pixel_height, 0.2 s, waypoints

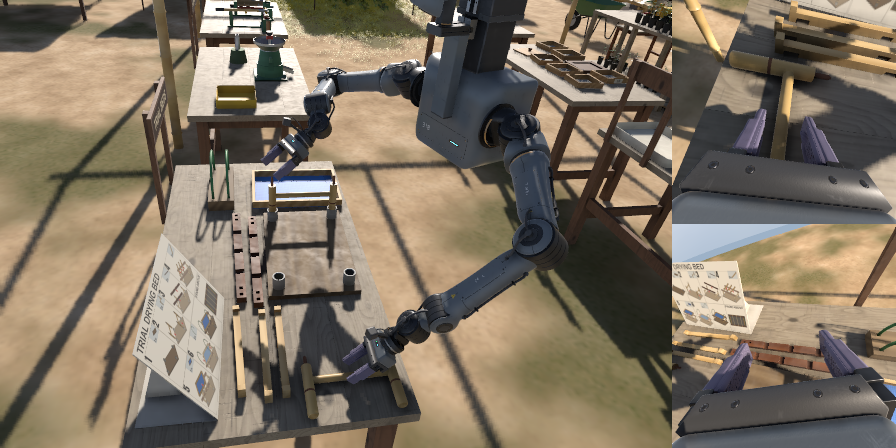R -161 758 1370, -72 57 -40, -48 0 88, 94. L 105 1038 807, -71 69 -12, -17 0 98, 50. Base. Camera 1079, 4 58 82, 100 -6 0

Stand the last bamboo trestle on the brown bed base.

R271167321 L349371028500500500500 B500500500
